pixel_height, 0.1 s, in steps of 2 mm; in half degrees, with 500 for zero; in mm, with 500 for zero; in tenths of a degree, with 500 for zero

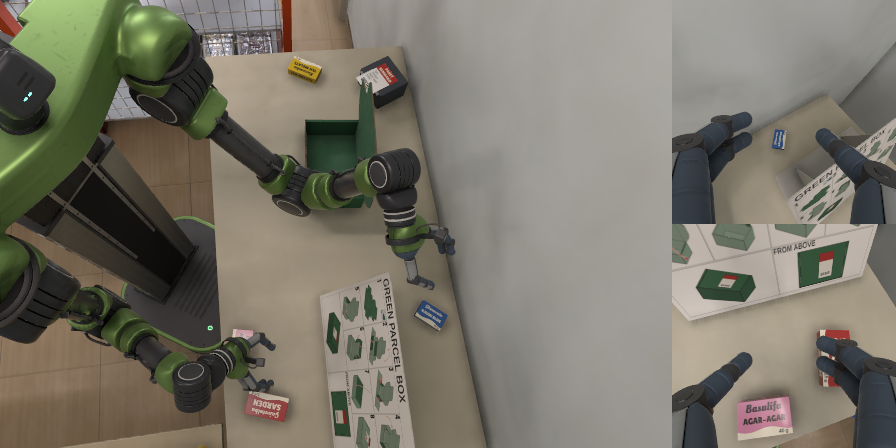R -68 1172 27, 57 81 -11, -11 -5 -99, 66, tips 0 -42 145, 12 41 147, -12 41 147. L 283 898 215, 66 66 -36, -48 0 -88, 66, tips 0 42 146, 12 -41 146, -12 -41 147. Base. Camera 2103, 8 95 32, 100 -8 0

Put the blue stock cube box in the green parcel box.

R267363466500500500499t500500499i500500500m500500500 L436264603500500500501t500501500i500499500m500499500 B514481463
